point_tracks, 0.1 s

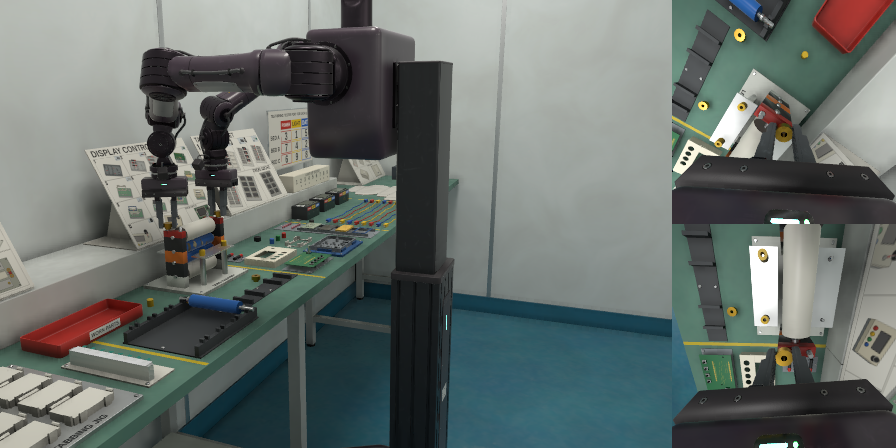R -337 -37 1693, 1 97 22, -96 -6 27, 22. L -439 -2 1547, 1 97 23, -99 4 -15, 22. Base. Camera 525, -1 -97 -22
0: (215.0, 168.2, 1.666)
1: (223.8, 210.5, 1.687)
2: (210.4, 209.7, 1.699)
10: (163.5, 176.6, 1.520)
11: (158.5, 222.5, 1.544)
12: (175.1, 221.9, 1.550)
base: (0.000, 0.000, 0.000)

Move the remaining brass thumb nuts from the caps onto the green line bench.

0: (215.1, 168.1, 1.668)
1: (223.0, 209.6, 1.697)
2: (211.6, 210.1, 1.692)
10: (163.4, 176.5, 1.522)
11: (160.6, 222.8, 1.540)
12: (172.7, 221.2, 1.558)
